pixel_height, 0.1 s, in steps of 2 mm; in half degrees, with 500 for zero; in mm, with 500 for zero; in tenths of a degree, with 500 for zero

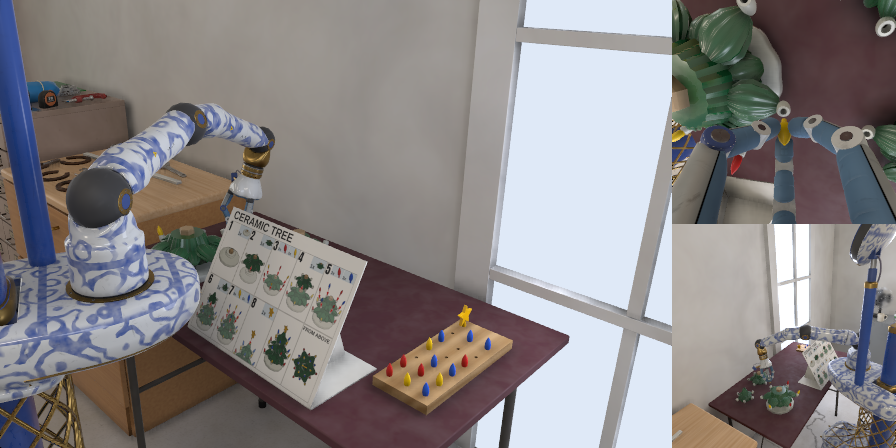R -275 658 1630, -30 94 -13, 95 31 1, 9, tips 0 -12 146, 11 7 146, -10 6 146. Base. Camera 1514, 0 37 93, 100 -1 0

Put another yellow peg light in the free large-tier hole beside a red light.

R234225427500500501491t500507497i493496497m507495496 B500500500
